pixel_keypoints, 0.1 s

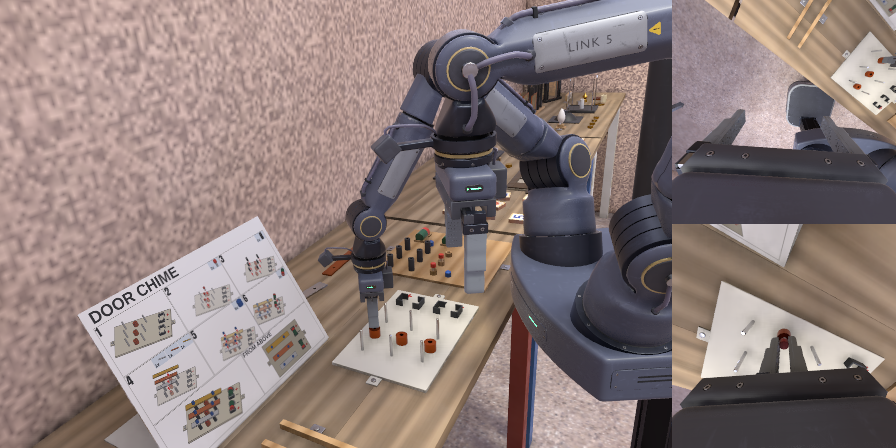R 78 198 1114, 9 92 38, 1 -38 93, 12. L 152 40 640, 9 92 38, 2 -38 92, 110. Base. Camera 651, -9 -92 -38

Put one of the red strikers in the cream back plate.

R532569503536649508536641498 L625405500616516500637588500 B500500500
